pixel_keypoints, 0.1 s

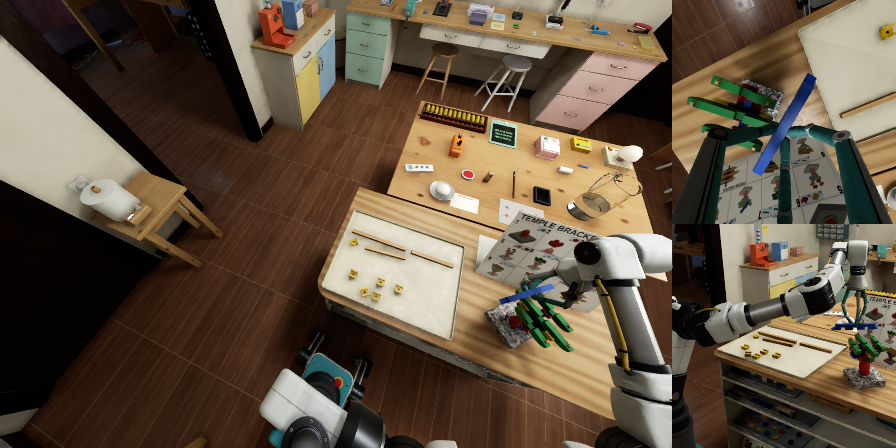R 605 207 698, 1 51 86, -24 -83 50, 13, tips 0 -18 199, 9 6 197, -7 6 198. Base. Camera 932, -1 -48 -88

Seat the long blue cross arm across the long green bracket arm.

R748611464714630473708620464t500513496i501494499m500490498 B500500500
